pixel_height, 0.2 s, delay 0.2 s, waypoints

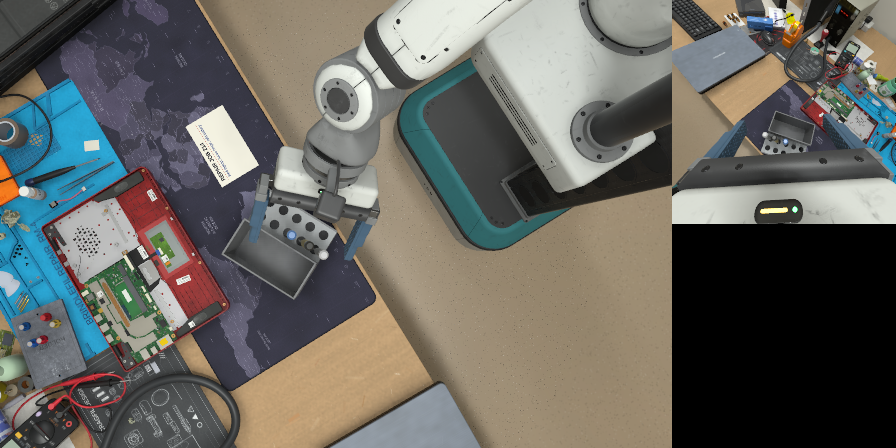R -39 658 24, -28 73 -62, -96 -22 18, 110. Camera 933, 0 100 7, 100 0 0

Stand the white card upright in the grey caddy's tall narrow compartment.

R259202248526513518500
